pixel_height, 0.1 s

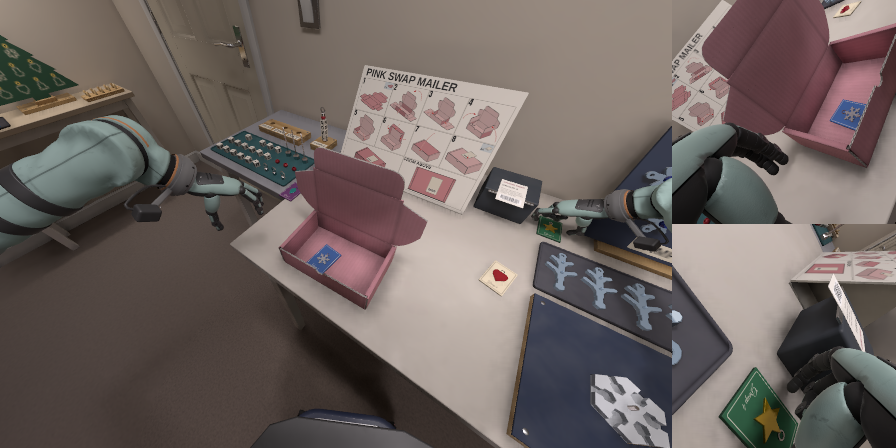R 538 453 367, 15 97 19, -77 0 64, 40, tips 13 3 97, 12 75 98, 6 37 63. L -202 327 302, 0 100 0, -84 0 -54, 68, tips 12 1 105, 18 -79 105, 3 -79 105. Base. Camera 465, -2 76 65, 100 3 0

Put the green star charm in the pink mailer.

R549227005500500500499t500501500i500500500m500500500 L239216138500500500499t500500500i500501500m500501500 B500500500
